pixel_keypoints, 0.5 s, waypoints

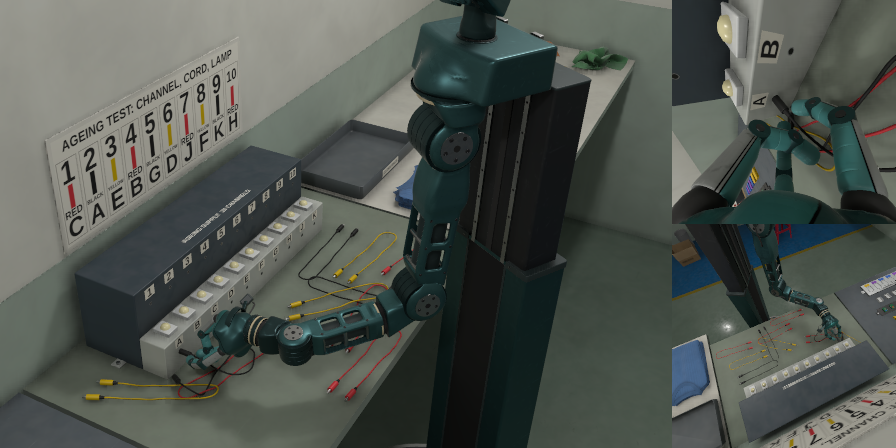R -291 264 1762, -78 40 48, 46 89 -1, 29, tips 0 29 104, 17 10 151, -17 10 151. Base. Camera 2009, 3 -84 -53

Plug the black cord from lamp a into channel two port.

R401651494355667494364694494t500500502i499500500m501500500 B500500500
